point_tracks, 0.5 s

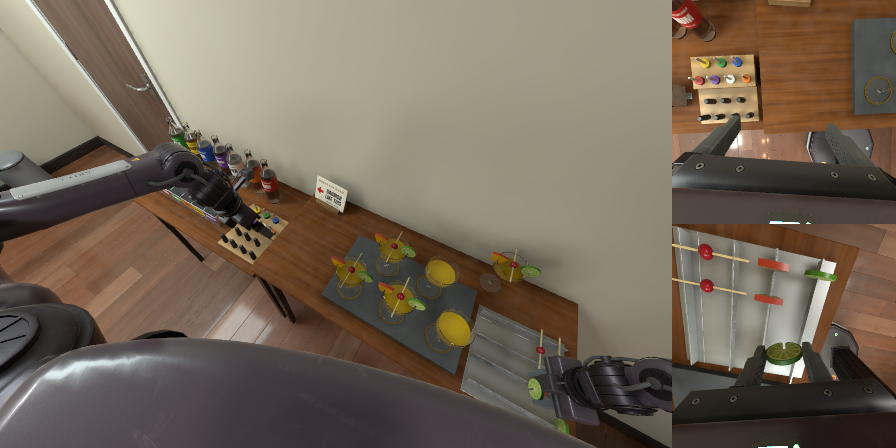R 483 395 585, 0 57 82, -23 80 -56, 46. L -235 0 713, 19 37 91, 78 51 -37, 110. Base. Camera 822, 0 -58 -81
0: (577.4, 387.0, 0.487)
1: (533.5, 372.5, 0.604)
2: (539.9, 404.8, 0.567)
10: (230.6, 204.9, 0.604)
11: (269.5, 234.5, 0.689)
12: (240.0, 211.9, 0.737)
base: (0.000, 0.000, 0.000)

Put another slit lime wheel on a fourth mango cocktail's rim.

0: (543.7, 324.2, 0.506)
1: (501.1, 322.5, 0.622)
2: (518.7, 349.7, 0.587)
10: (230.7, 204.7, 0.604)
11: (269.6, 234.4, 0.689)
12: (240.1, 211.8, 0.737)
